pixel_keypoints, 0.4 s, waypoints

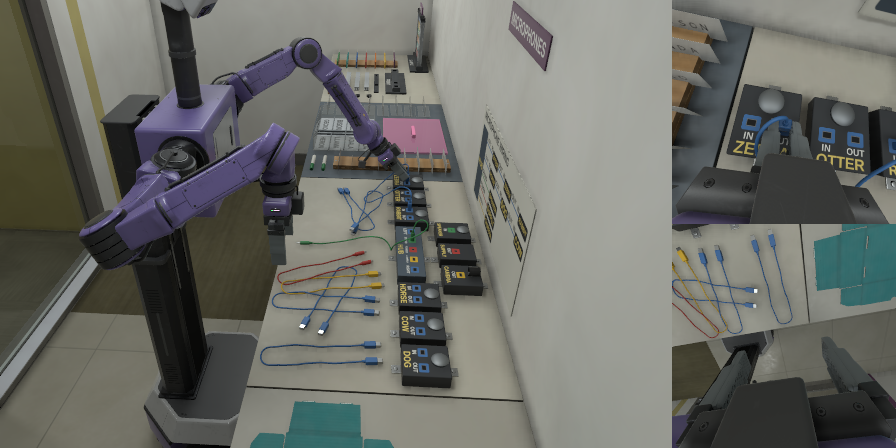R -108 40 1085, 0 84 54, -6 54 -84, 94. L 240 -174 1896, 65 66 38, -7 54 -84, 15. Base. Camera 951, 0 -84 -54

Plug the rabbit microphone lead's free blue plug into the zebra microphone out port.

R443450500 L545398506566436510565432503 B500500500
